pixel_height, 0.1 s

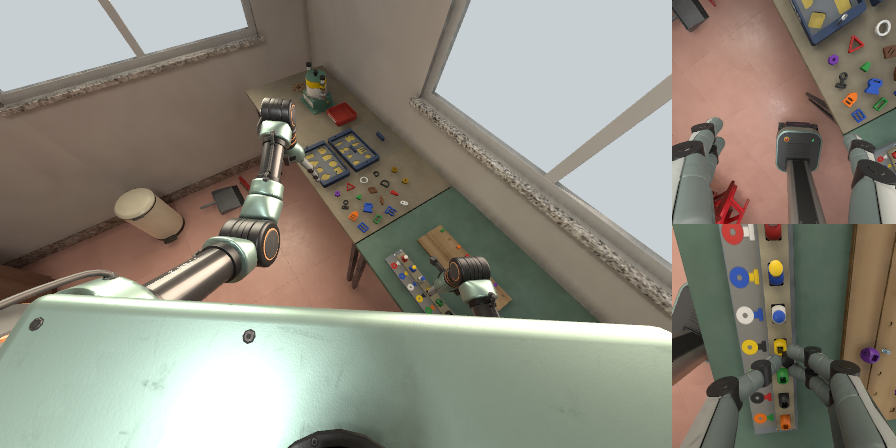R 343 783 166, 5 100 3, 85 -6 53, 5, tips 0 -11 146, 12 11 147, -12 12 147. L -137 591 489, 0 100 0, 100 0 -5, 126, tips 0 75 145, 12 -74 147, -12 -74 147. Base. Camera 853, 0 88 47, 100 0 0

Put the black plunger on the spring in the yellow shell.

R433287066500500500495t500502500i500498499m500499499 L294176262500500500500 B500500500
